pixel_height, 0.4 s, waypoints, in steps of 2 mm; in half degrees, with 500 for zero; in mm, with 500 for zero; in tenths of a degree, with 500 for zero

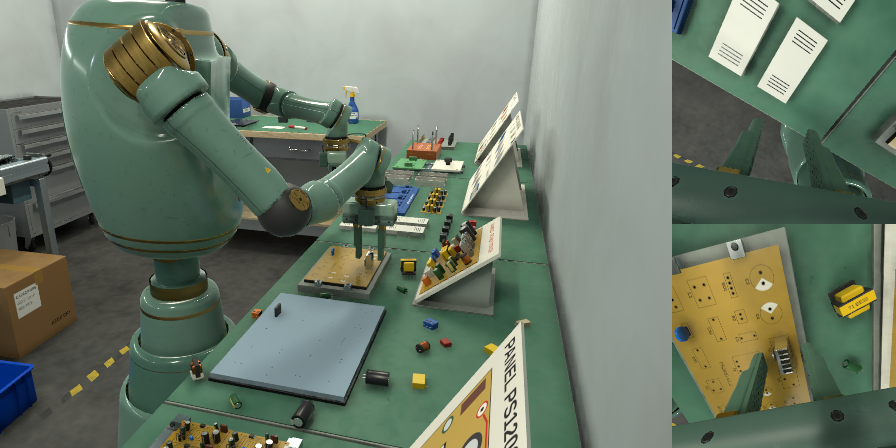R 73 450 1119, 1 100 -1, 96 -1 -28, 38. L 1 399 1430, 1 100 0, 5 0 -100, 44. Base. Camera 1306, 0 32 95, 100 0 0

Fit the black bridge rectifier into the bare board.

R369250431500500500500 L336192453
